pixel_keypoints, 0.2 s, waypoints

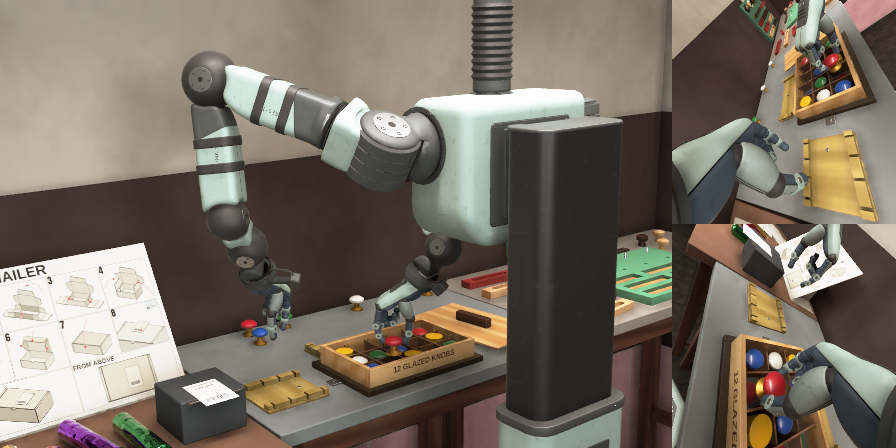R 109 217 1689, 4 97 22, -98 0 17, 19, tips 13 17 105, 13 60 106, 5 37 57, -8 35 50. L -104 190 1604, 2 98 21, -30 21 -93, 23, tips 12 -15 104, 12 -64 105, 5 -36 62, -8 -34 55. Base. Camera 1451, -3 -97 -22

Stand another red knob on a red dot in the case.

R554578500562669501550668499t501507499i501493499m500500500r500500500 L440560500439660501445650498t500500500i500500500m500500500r500500500 B500500500
